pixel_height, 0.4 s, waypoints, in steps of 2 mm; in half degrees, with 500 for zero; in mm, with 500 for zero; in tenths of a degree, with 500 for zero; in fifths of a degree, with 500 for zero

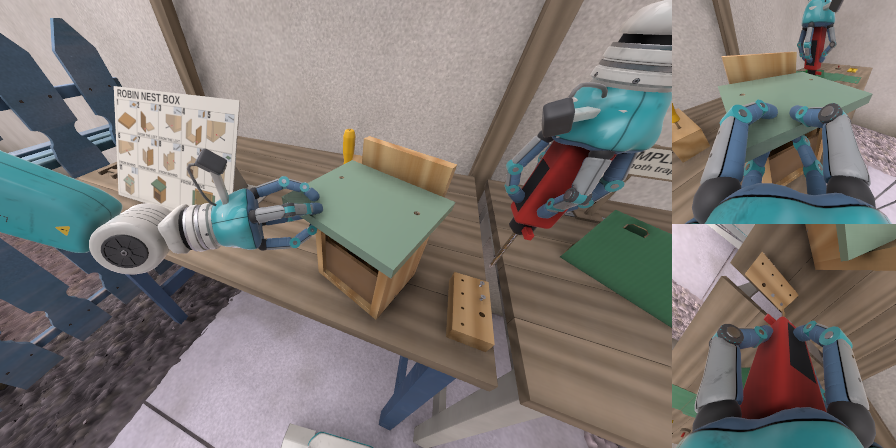R 264 168 236, -2 100 0, 36 1 93, 34, tips 0 -25 122, 22 0 122, 0 23 122, -25 0 122. L -32 198 249, 97 1 26, 19 -70 -69, 17, tips 0 18 121, 19 0 122, 0 -13 122, -13 0 122. Base. Head 12 42. Camera 1244, 0 67 74, 100 0 0

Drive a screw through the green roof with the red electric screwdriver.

R534212528501500499485t501539469i453500448m503453450r549500452 L313209523500500499485t500468476i455498440m501545442r543498441 B500500500
